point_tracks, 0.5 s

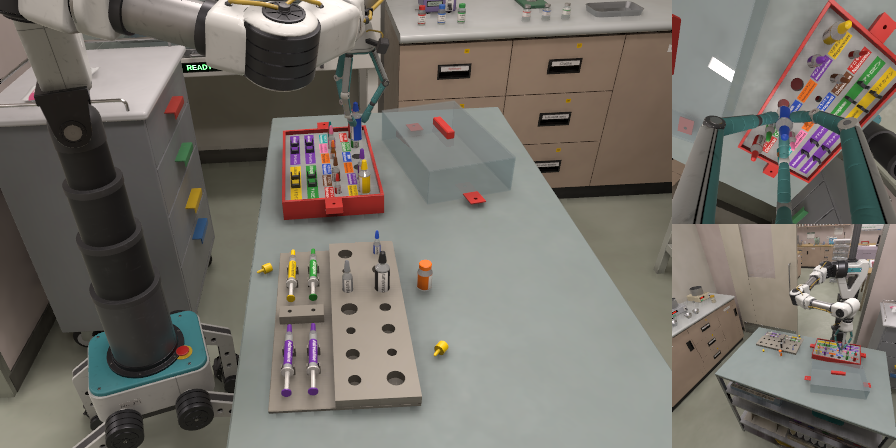R 42 -222 1209, 3 83 56, -99 10 -9, 18, tips 0 -15 199, 13 8 200, -14 8 199. Base. Camera 629, -4 -82 -57
0: (354.6, 60.7, 1.141)
1: (364.3, 116.4, 1.210)
2: (346.3, 117.8, 1.207)
3: (0.000, -0.015, 0.199)
4: (0.013, 0.008, 0.200)
5: (-0.014, 0.008, 0.199)
base: (0.000, 0.000, 0.000)

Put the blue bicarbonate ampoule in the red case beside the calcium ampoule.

0: (354.6, 76.1, 1.158)
1: (360.9, 130.2, 1.227)
2: (350.3, 131.2, 1.226)
3: (0.000, -0.008, 0.197)
4: (0.001, 0.001, 0.195)
5: (-0.002, 0.003, 0.195)
